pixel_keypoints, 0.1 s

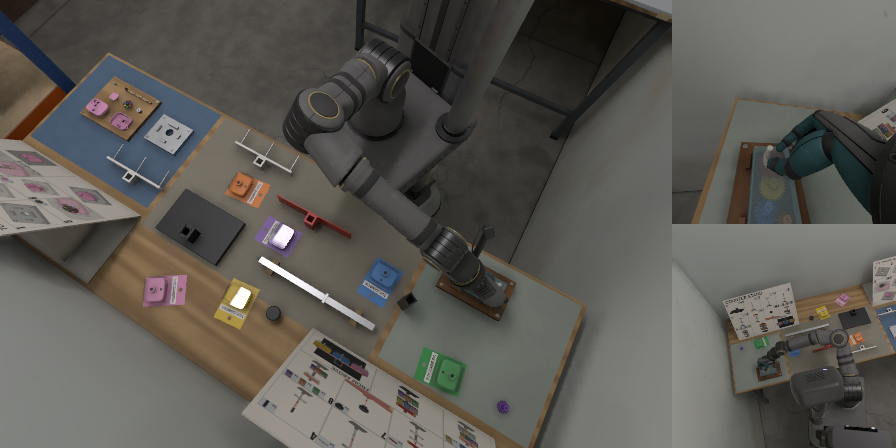R 330 133 770, 44 5 90, 50 82 -29, 5, tips 13 26 104, 13 52 105, 5 37 63. Base. Camera 1640, -2 -32 -95

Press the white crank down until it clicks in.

R651604513650586511658601511t500500500i500500500m500500500 B500500500
